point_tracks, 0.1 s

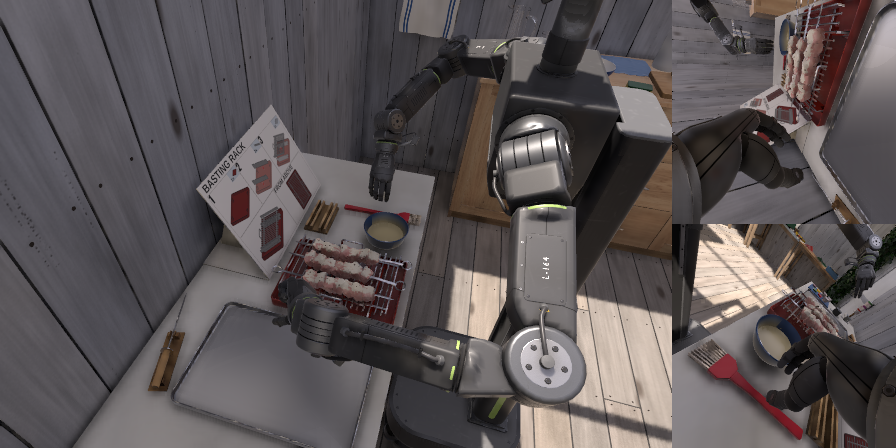R 143 -88 1234, 0 74 67, -20 66 -72, 32, tips 12 17 105, 18 62 106, 3 61 105, -11 61 103, -23 63 92. L -101 163 811, -68 38 63, -30 64 -70, 38, tips 13 -14 105, 20 -65 105, 6 -65 105, -8 -34 55, -18 -33 50. Base. Camera 858, 1 -73 -68
0: (387.8, 157.4, 1.153)
1: (385.4, 187.0, 1.253)
2: (383.4, 198.0, 1.215)
3: (0.012, 0.017, 0.105)
4: (0.018, 0.062, 0.106)
5: (0.003, 0.061, 0.105)
6: (-0.011, 0.061, 0.103)
7: (-0.023, 0.063, 0.092)
10: (323.2, 291.2, 0.735)
11: (275.5, 320.9, 0.790)
12: (287.4, 296.9, 0.831)
13: (0.013, -0.014, 0.105)
14: (0.020, -0.065, 0.105)
15: (0.006, -0.065, 0.105)
16: (-0.008, -0.034, 0.055)
17: (-0.018, -0.033, 0.050)
base: (0.000, 0.000, 0.000)

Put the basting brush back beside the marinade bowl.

0: (409.0, 150.2, 1.120)
1: (405.0, 181.3, 1.219)
2: (403.6, 192.3, 1.181)
6: (-0.011, 0.061, 0.102)
10: (323.5, 291.0, 0.735)
11: (275.7, 320.8, 0.790)
12: (287.6, 296.8, 0.831)
13: (0.013, -0.015, 0.105)
17: (-0.018, -0.033, 0.049)
